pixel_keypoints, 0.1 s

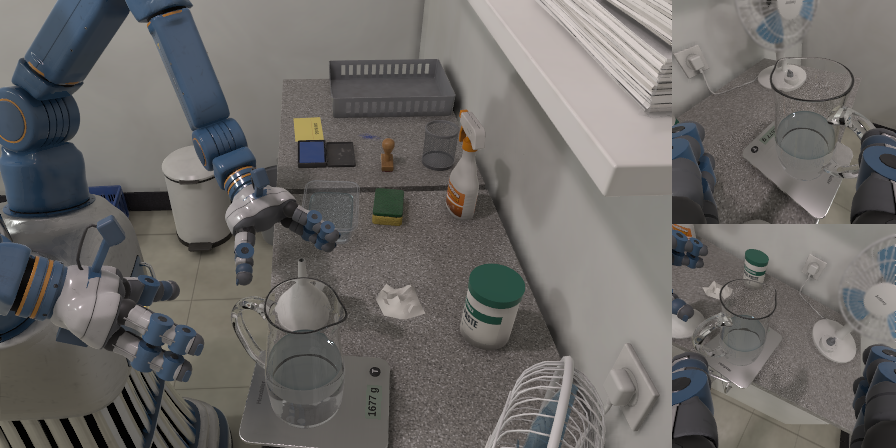R -180 103 615, 82 31 48, 37 35 -86, 115, tips 0 -72 116, 15 70 117, -15 70 117. L -73 43 831, 52 78 -35, -83 36 -43, 115, tips 0 72 115, 15 -71 117, -15 -71 118. Camera 782, 0 -78 -63

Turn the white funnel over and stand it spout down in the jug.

R217599500 L409454561412562559484509561t500501500i500501500m499501500
